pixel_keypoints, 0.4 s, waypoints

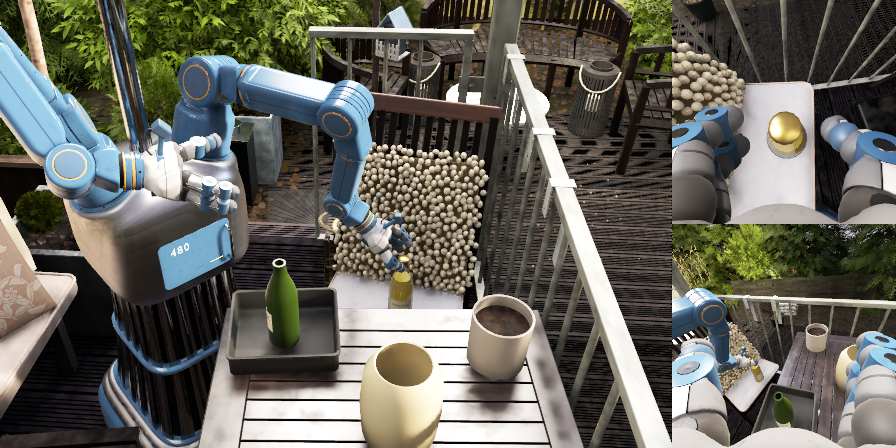R -190 -87 1041, 93 -5 37, 29 71 -64, 115, tips 0 -72 116, 15 70 117, -15 70 117. L 164 79 1682, 70 64 33, -17 59 -79, 64, tips 0 43 116, 16 -43 118, -15 -43 118. Camera 1751, 0 -80 -60

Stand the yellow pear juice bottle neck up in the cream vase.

R304419500 L533510507563566510565541504t500494500i500507500m500508500
